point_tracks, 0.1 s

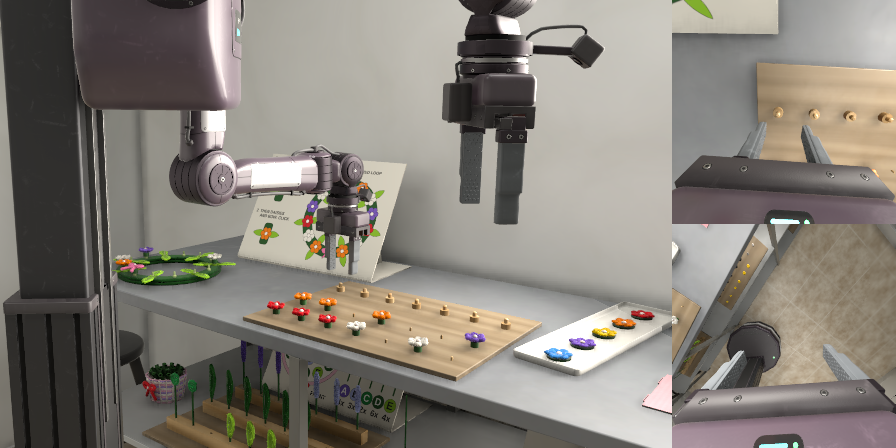R 148 -23 693, -1 98 18, 9 19 -98, 110. L 13 90 1507, -1 98 18, 77 13 -63, 50. Base. Camera 434, 1 -98 -18
0: (492.3, 75.0, 0.671)
1: (467.9, 190.5, 0.757)
2: (507.2, 210.9, 0.630)
10: (341.8, 209.7, 1.485)
11: (353.7, 267.9, 1.485)
12: (328.5, 262.5, 1.529)
base: (0.000, 0.000, 0.000)

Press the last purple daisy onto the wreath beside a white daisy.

0: (492.4, 75.1, 0.671)
1: (468.1, 190.7, 0.757)
2: (507.4, 211.1, 0.630)
10: (362.2, 213.1, 1.451)
11: (373.7, 272.9, 1.449)
12: (348.7, 266.7, 1.497)
